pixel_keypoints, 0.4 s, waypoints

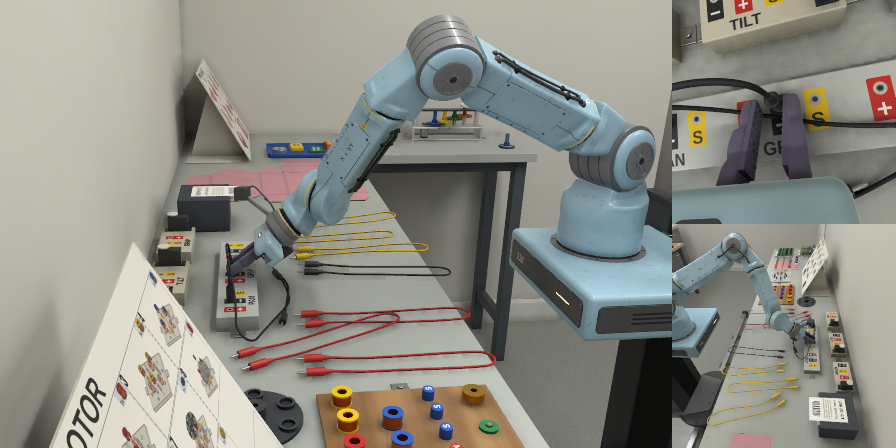R -176 68 1207, -80 59 9, -13 -33 94, 18. Base. Camera 511, 2 -94 -33

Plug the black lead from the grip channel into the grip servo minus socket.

R470430474424511484418490483 B500500500
